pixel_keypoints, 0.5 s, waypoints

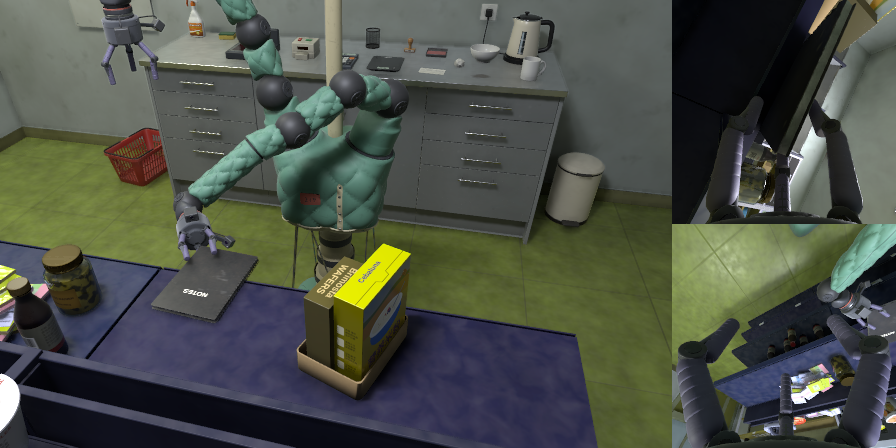R -505 -366 1263, 1 82 58, 98 9 -15, 102. L -310 81 1161, 35 53 -77, 81 -59 -4, 57. Camera 743, -1 -82 -57

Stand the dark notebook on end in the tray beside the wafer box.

R287208500276280500323284499 L359509500369547501362554499
